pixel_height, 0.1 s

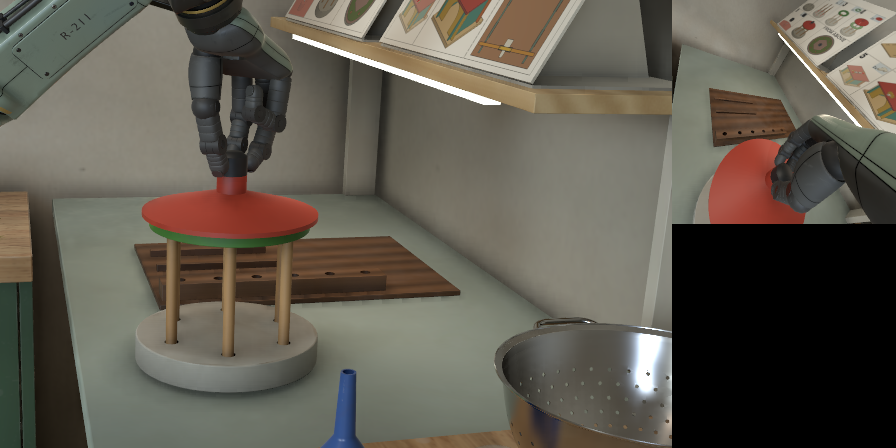R -100 207 1056, -1 100 0, 50 0 86, 22, tips 18 36 148, 31 75 149, 8 78 149, -13 50 70. Base. Camera 436, 1 25 97, 100 -5 0

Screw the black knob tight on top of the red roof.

R230156229499542500484t505534486i498486495m500483493r500501498 B500500500
